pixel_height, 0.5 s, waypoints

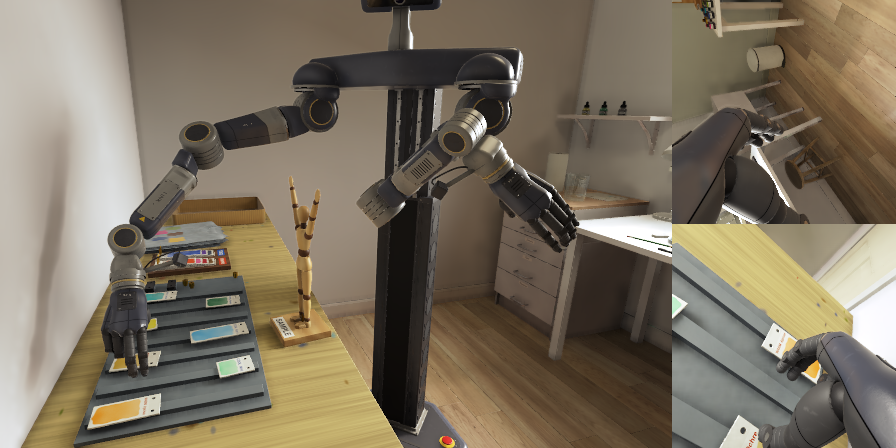R -376 477 694, 1 100 -3, 34 -4 -94, 56, tips 15 11 124, 24 83 126, 6 82 126, -10 40 66, -21 39 60. L 384 214 748, 58 65 49, -41 -28 87, 96, tips 15 12 123, 21 -106 124, 4 -106 125, -13 -107 122, -28 -104 102. Base. Camera 533, 0 27 96, 100 -1 0

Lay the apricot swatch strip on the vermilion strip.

R140362054501500501501t500499500m500500500r500500500l500500500 L538231315501500500500 B567561503
